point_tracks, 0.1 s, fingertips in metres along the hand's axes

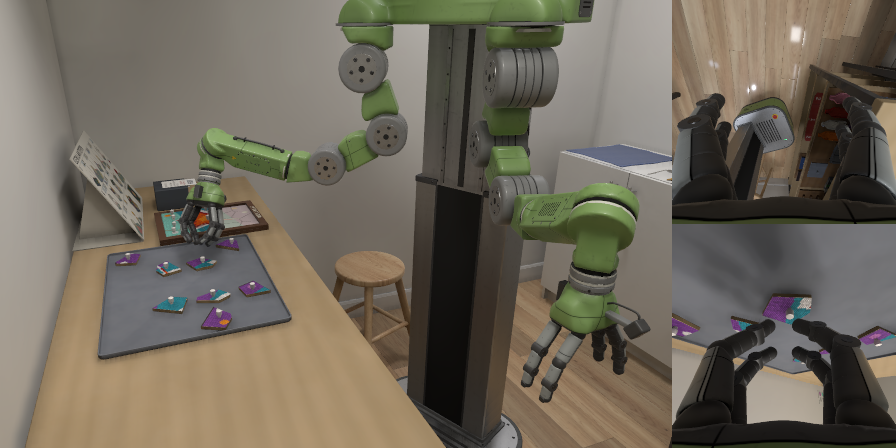R -356 41 1352, -14 98 -12, 95 10 -29, 18, tips 18 -17 147, 18 17 147, -18 17 146, -18 -17 146. L 362 226 791, 1 93 36, -91 16 -38, 126, tips 18 74 147, 18 -74 147, -18 -74 147, -18 74 147. Base. Camera 601, -1 -93 -37
0: (205.9, 193.5, 1.366)
1: (191.8, 237.8, 1.358)
2: (204.6, 239.4, 1.347)
3 thumb: (0.018, -0.017, 0.147)
4 index: (0.018, 0.017, 0.147)
5 middle: (-0.018, 0.017, 0.146)
6 ring: (-0.018, -0.017, 0.146)
10: (585.9, 302.6, 0.747)
11: (536.2, 385.1, 0.763)
12: (607.4, 359.2, 0.818)
13 thumb: (0.018, 0.074, 0.147)
14 index: (0.018, -0.074, 0.147)
15 middle: (-0.018, -0.074, 0.147)
16 ring: (-0.018, 0.074, 0.147)
base: (0.000, 0.000, 0.000)

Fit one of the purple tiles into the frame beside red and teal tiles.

0: (205.8, 199.7, 1.351)
1: (190.8, 244.4, 1.342)
2: (203.6, 246.2, 1.330)
4 index: (0.018, 0.018, 0.147)
6 ring: (-0.018, -0.016, 0.147)
10: (585.9, 302.5, 0.747)
11: (536.2, 385.0, 0.763)
12: (607.3, 359.1, 0.819)
